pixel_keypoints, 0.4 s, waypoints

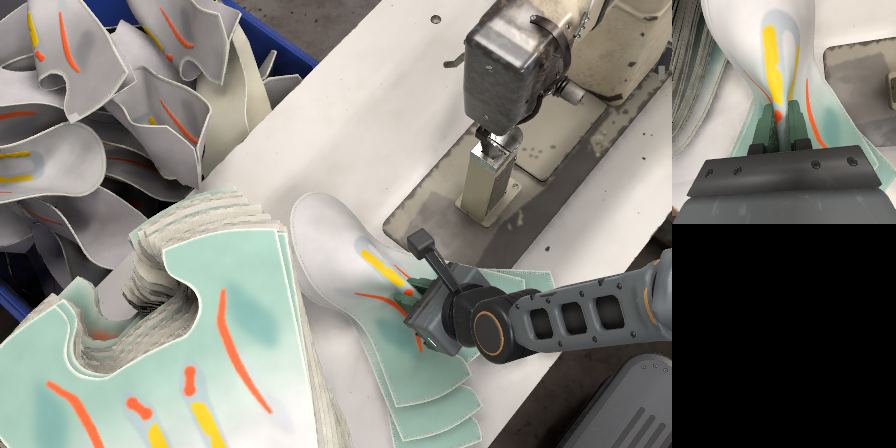R 99 94 1082, -48 -8 87, 61 -74 27, 15. Camera 1118, -5 -39 -92

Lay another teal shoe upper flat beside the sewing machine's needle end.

R636655541563668533595601543
